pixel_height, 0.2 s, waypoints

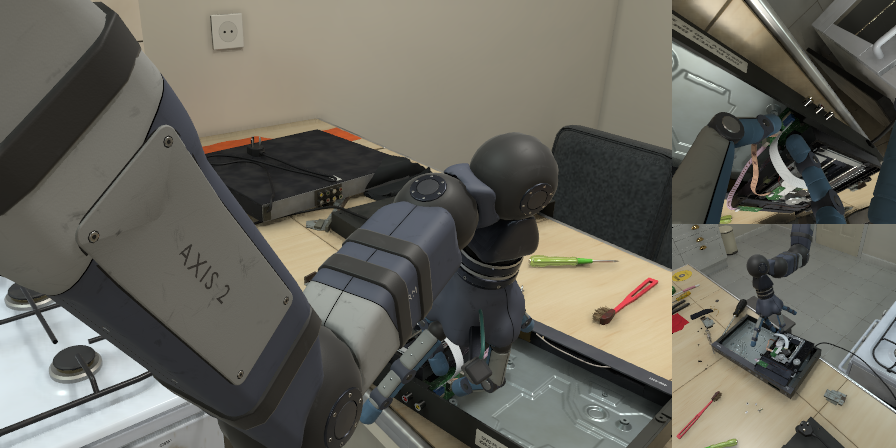R 120 425 556, -10 97 23, -58 -24 78, 13, tips 0 -15 147, 114 0 129, 0 14 146, -114 0 129. Base. Camera 482, 0 41 91, 100 0 0

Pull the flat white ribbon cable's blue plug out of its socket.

R441369055500499502501t500500500i500500500m500501500r500500500 B500500500
